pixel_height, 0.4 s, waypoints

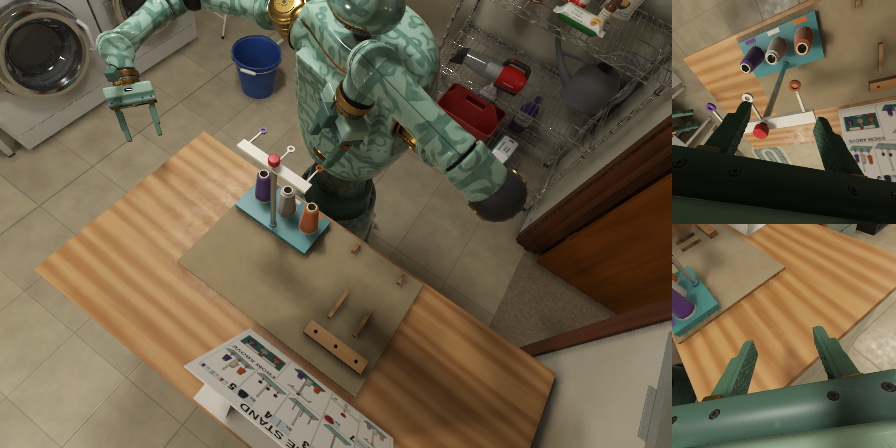R -372 849 672, 33 57 -75, -91 -1 -40, 63. L 66 620 502, -28 96 -1, 36 10 -93, 70. Base. Camera 994, 13 88 46, 99 -15 0

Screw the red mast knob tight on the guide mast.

R143133145500500500500 L352149367500500517500 B500500500
